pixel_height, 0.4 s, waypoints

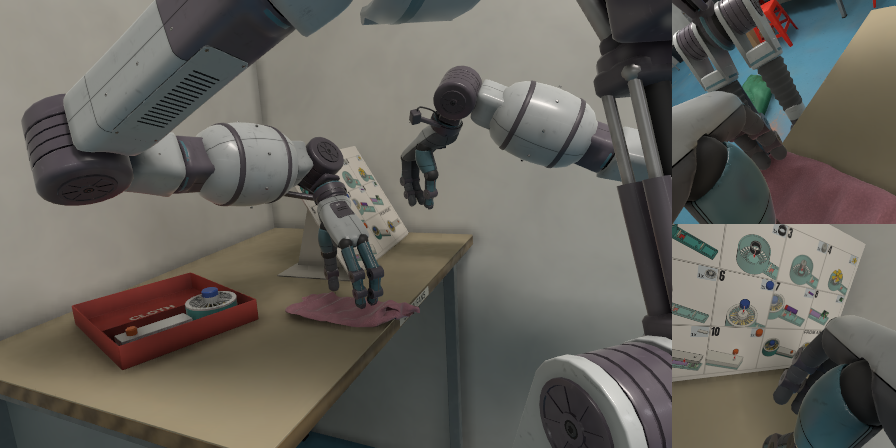R 176 198 1111, 0 100 1, -38 -1 92, 32, tips 22 32 153, 30 84 155, 6 84 154. L -4 310 869, 2 100 -2, -48 2 88, 91, tips 21 -2 153, 30 -113 155, 6 -113 154. Base. Camera 358, -2 21 98, 100 8 0

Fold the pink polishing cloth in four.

R421197160t500500500i500500500m500500500 L348300024500500501499t500499500i500500500m500500500 B500500500
